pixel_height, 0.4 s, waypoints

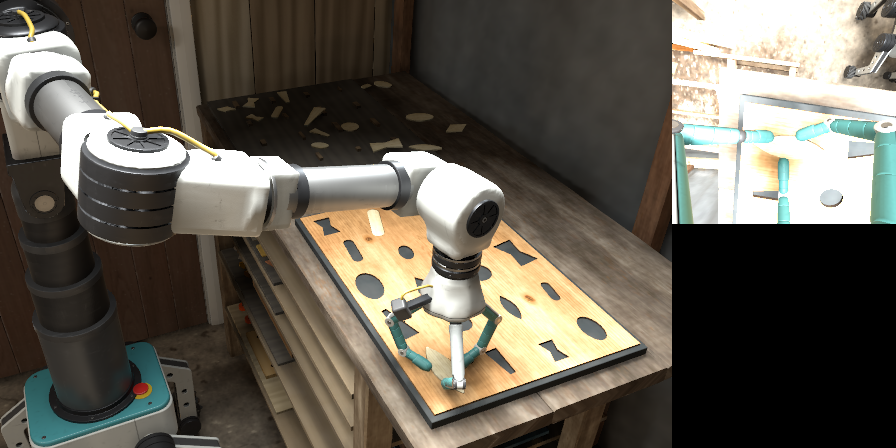R 148 718 669, 0 100 -3, -2 3 100, 34, tips 0 -21 167, 21 11 167, -23 12 167. Base. Camera 716, 0 56 83, 100 0 0

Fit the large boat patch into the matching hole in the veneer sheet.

R441386000500500500506t500496500i503502500m497502500
